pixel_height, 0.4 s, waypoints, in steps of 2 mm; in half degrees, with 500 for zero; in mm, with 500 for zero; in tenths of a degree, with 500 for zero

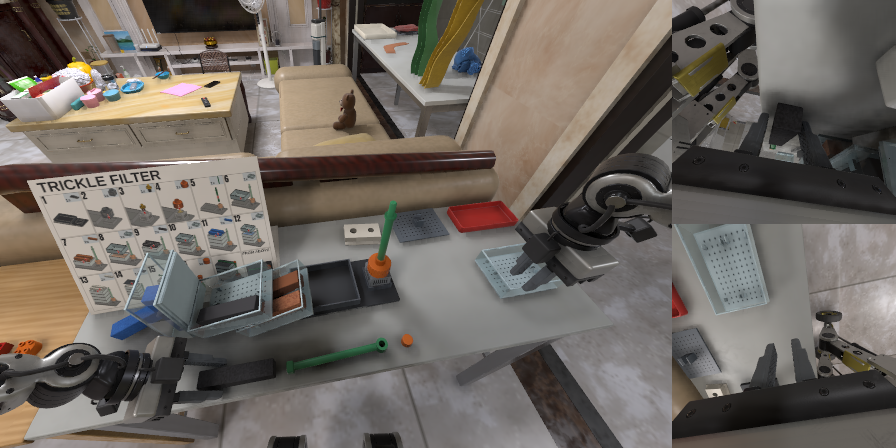R 339 394 231, 0 100 0, 20 0 -98, 22. L -223 534 101, 68 73 12, -16 -1 99, 42. Base. Camera 1313, 0 74 68, 100 0 0

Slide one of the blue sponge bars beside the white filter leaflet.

L157378417501495496500 B500500500
